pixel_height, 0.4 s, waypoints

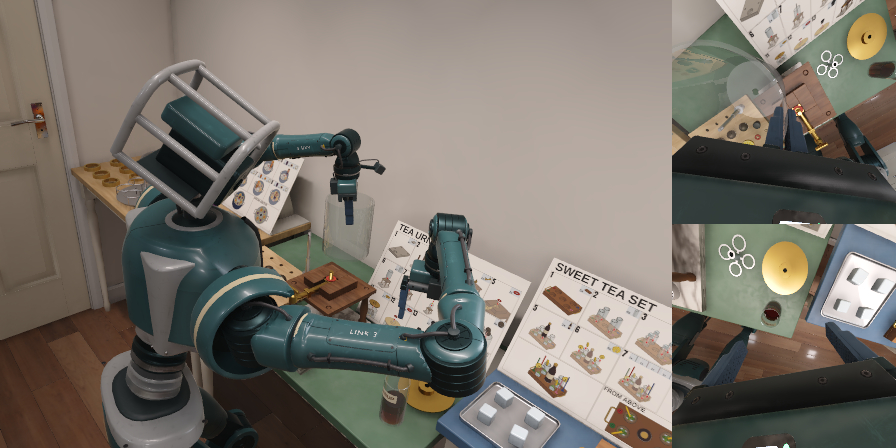R 242 622 820, 0 100 1, 96 0 -29, 110. L 79 580 1174, 13 99 -3, -6 -2 -100, 5. Base. Camera 907, 3 45 89, 100 -7 0

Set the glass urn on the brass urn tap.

R430318285500500500500 L342227353500471499495
